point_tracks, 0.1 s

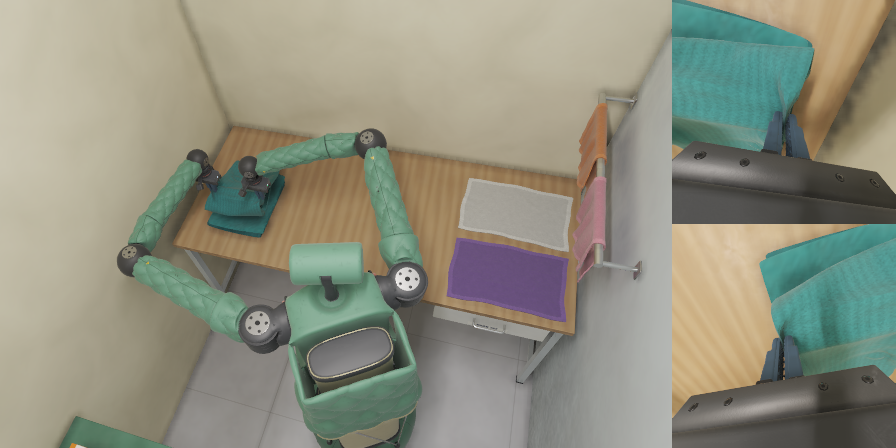R -324 -121 2161, 10 51 85, -95 -19 23, 4. L -544 -156 2210, 10 51 85, -96 -19 23, 7. Base. Camera 2698, -10 -53 -84
0: (253.6, 178.9, 2.058)
1: (262.8, 195.7, 2.158)
2: (257.7, 194.7, 2.163)
10: (203.6, 171.7, 2.108)
11: (209.8, 187.4, 2.213)
12: (215.3, 188.4, 2.207)
base: (0.000, 0.000, 0.000)

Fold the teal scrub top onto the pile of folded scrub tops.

0: (253.2, 183.2, 2.063)
1: (262.3, 199.3, 2.164)
2: (257.9, 198.4, 2.169)
10: (203.5, 175.8, 2.113)
11: (209.7, 190.9, 2.220)
12: (215.3, 191.9, 2.213)
